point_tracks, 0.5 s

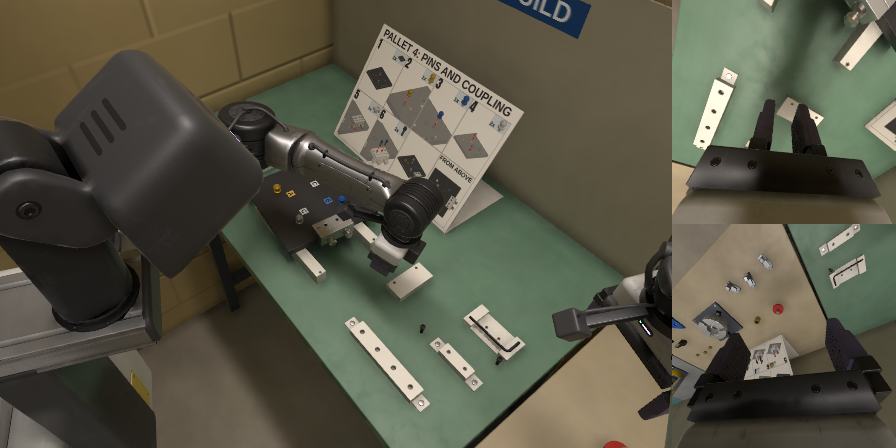R 317 148 531, 0 64 76, -26 -74 62, 94. L 91 68 910, -18 54 82, 52 -66 55, 24. Base. Camera 847, 0 -64 -77
0: (688.5, 301.4, 0.439)
1: (663.4, 410.5, 0.495)
2: (596.2, 314.3, 0.566)
10: (402.8, 224.6, 0.811)
11: (389.4, 251.4, 0.922)
12: (378.4, 267.9, 0.898)
base: (0.000, 0.000, 0.000)

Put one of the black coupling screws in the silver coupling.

0: (688.8, 301.8, 0.438)
1: (663.5, 410.9, 0.495)
2: (596.3, 314.6, 0.566)
10: (433.0, 267.5, 0.786)
11: (422.3, 295.6, 0.891)
12: (419.4, 316.4, 0.864)
base: (0.000, 0.000, -0.001)
